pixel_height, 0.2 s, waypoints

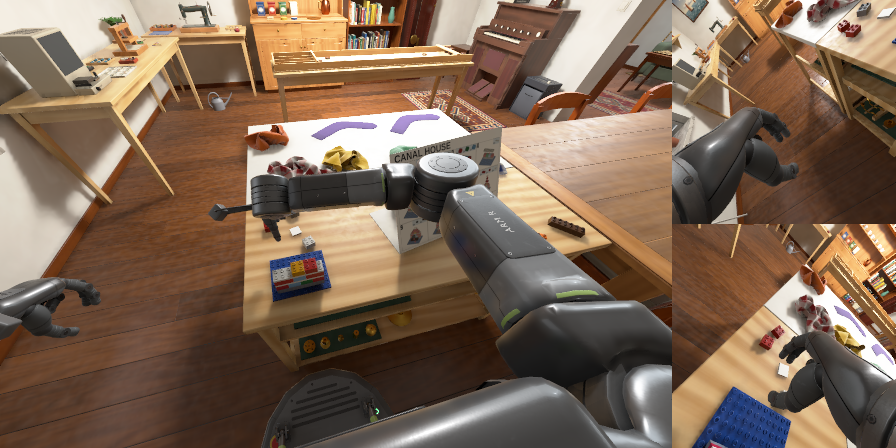R -160 475 400, 1 100 -1, -31 1 95, 54, tips 14 12 124, 23 81 125, 6 81 125, -10 40 65, -21 39 58. L -496 456 155, 0 100 0, 14 0 -99, 42, tips 15 -18 124, 24 -75 125, 7 -75 126, -10 -41 66, -21 -39 60. Base. Head -13 46. Camera 587, 1 75 66, 100 -1 0

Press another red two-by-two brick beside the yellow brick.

R269219096501499500499t500499500i500500500m501501500r500500501l500500501 L079314131t500500500i500499500m500500500r500500500l500500500 B500500500
